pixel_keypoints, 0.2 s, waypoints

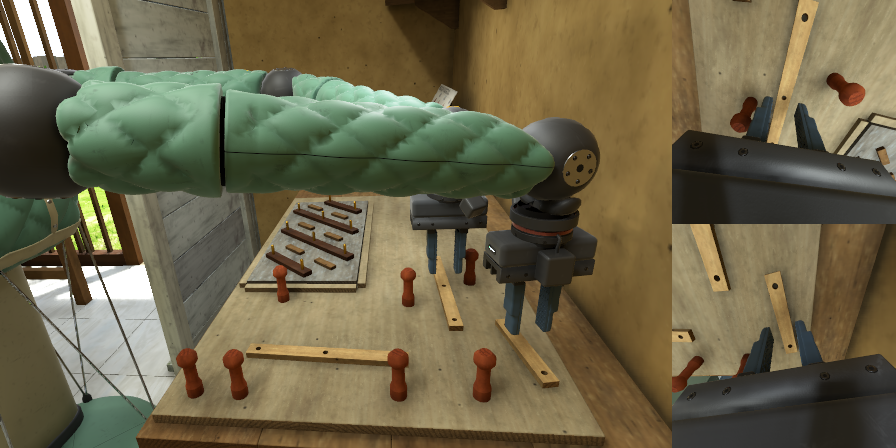R 244 123 510, 6 93 37, 99 -9 5, 30. L 180 67 663, 7 93 37, -99 3 10, 30. Camera 387, -7 -92 -37

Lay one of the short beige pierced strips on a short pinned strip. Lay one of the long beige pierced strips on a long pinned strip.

R698547524669673522706666522 L610480517592581516623580516
